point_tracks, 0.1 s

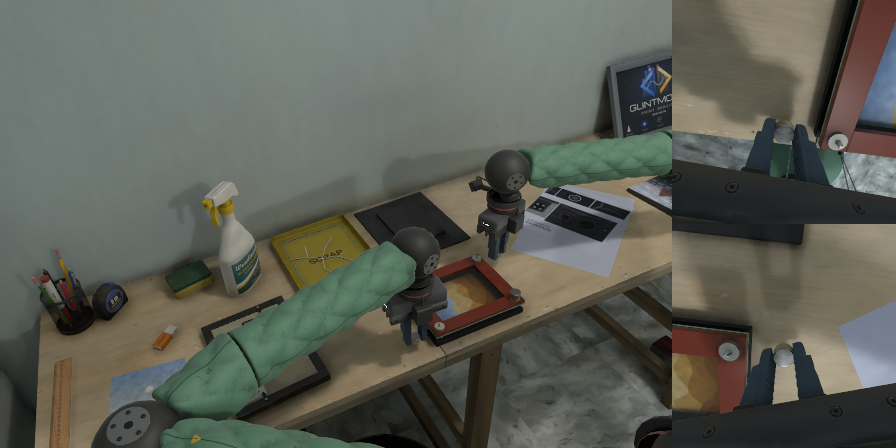R 362 60 1207, 8 80 60, 73 -46 51, 20. L 151 214 1032, 9 79 60, 95 -26 19, 20. Camera 844, -9 -80 -60
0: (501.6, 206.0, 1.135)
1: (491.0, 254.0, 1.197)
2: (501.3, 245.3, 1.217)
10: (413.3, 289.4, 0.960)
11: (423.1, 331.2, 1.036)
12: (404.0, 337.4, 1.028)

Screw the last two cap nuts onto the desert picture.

0: (501.0, 197.2, 1.119)
1: (494.0, 244.4, 1.184)
2: (497.1, 239.4, 1.197)
10: (416.1, 278.7, 0.947)
11: (420.3, 322.5, 1.023)
12: (412.1, 327.4, 1.016)
